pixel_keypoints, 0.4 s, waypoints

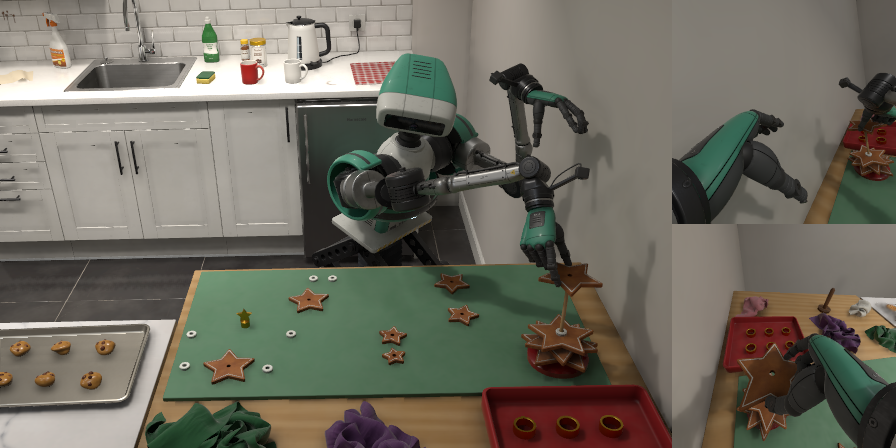R 473 98 1545, 43 87 23, -48 44 -76, 44, tips 17 8 125, 15 87 125, 6 45 63, -10 43 56, -22 42 51. L 536 -215 1797, 11 98 -18, -62 21 75, 96, tips 15 12 123, 21 -106 124, 4 -106 125, -12 -107 122, -28 -104 102. Base. Camera 1093, -3 -87 -49

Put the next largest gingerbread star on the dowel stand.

R701503505726568501719586508t501519499i501482500m500499500r500500500l500500500 L710298500t500500500
